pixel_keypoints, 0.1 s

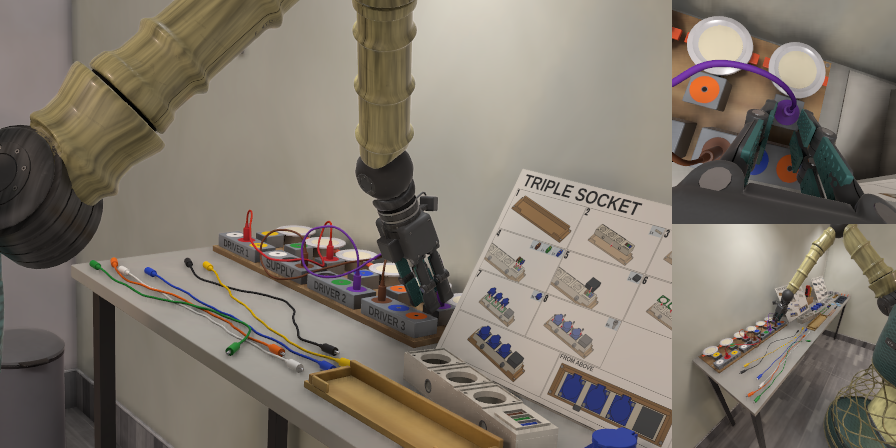R 149 109 1768, 33 82 46, 57 21 -79, 28. Camera 1422, 4 -97 -24

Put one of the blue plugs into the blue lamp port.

R569506499
